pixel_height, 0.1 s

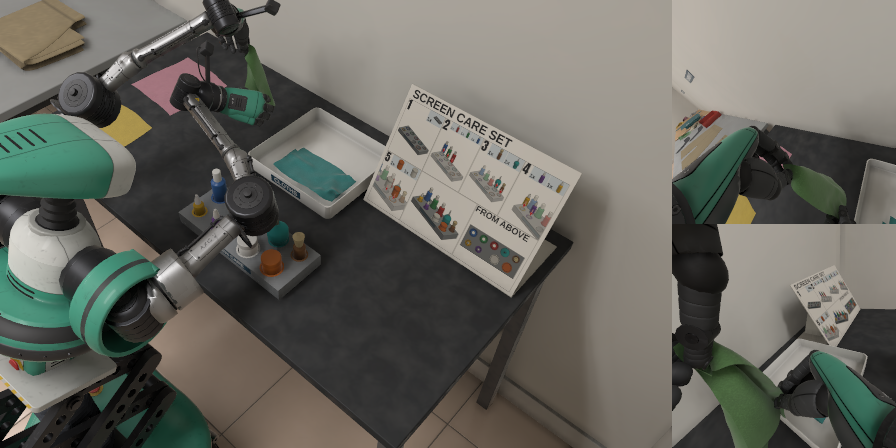R -166 959 1241, 28 64 72, 94 -2 -35, 0, tips 13 40 126, 21 52 126, 4 48 126, -12 47 121, -28 49 109. L -204 833 1274, 10 98 19, 18 17 -97, 0, tips 15 -44 123, 21 -56 125, 4 -52 124, -13 -50 122, -28 -52 109. Base. Camera 1124, 1 75 66, 100 -1 0

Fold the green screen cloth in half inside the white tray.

Rt503522493i499487495m501495498r500500500l500500500 L244047291500500500500t502491497i499508497m500501500r500500500l500500500 B500500500
